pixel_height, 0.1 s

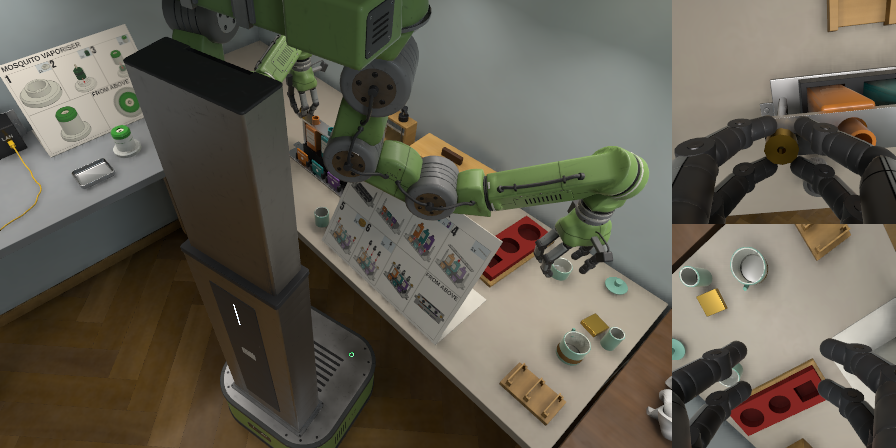R 463 802 599, 0 100 0, -99 0 -10, 56, tips 18 -36 146, 18 36 147, -18 36 147, -18 -36 146. L -108 887 1262, 0 100 0, 55 0 -84, 12, tips 18 15 146, 18 -13 146, -18 -13 146, -18 13 146. Base. Camera 1039, -1 75 66, 100 1 0

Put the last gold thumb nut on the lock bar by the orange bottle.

R562262236500500500501t500500500i500500500m500500500r500499500 L302109152500494500517t500506500i500489501m500491501r500507500 B500500500
